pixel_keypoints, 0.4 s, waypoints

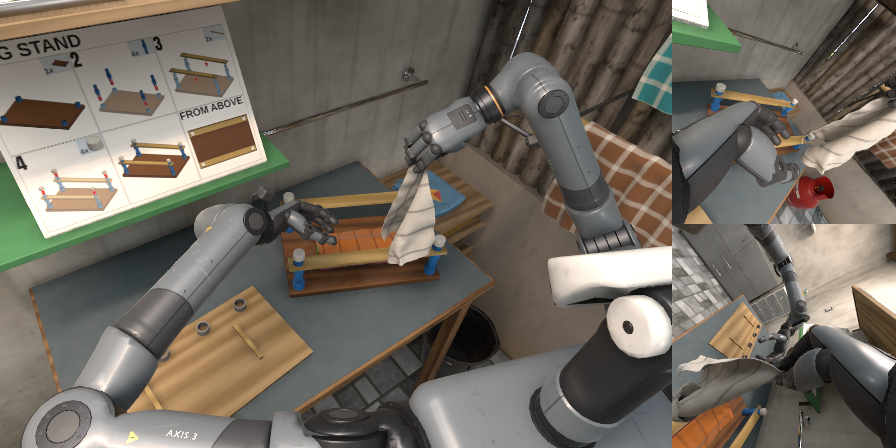R 154 -111 811, -40 41 82, -81 26 -52, 0, tips 14 42 124, 24 51 125, 6 52 125, -13 48 121. L -13 14 868, 89 39 25, 2 51 -86, 41, tips 17 -18 124, 26 -75 125, 6 -75 125, -15 -75 121. Base. Camera 1730, 7 -70 -71

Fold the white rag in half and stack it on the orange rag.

R623351500t507532484i498479490m500490494r500500500 L436473500492523496492497502t500500499i500500500m500499500r500501501 B500500500
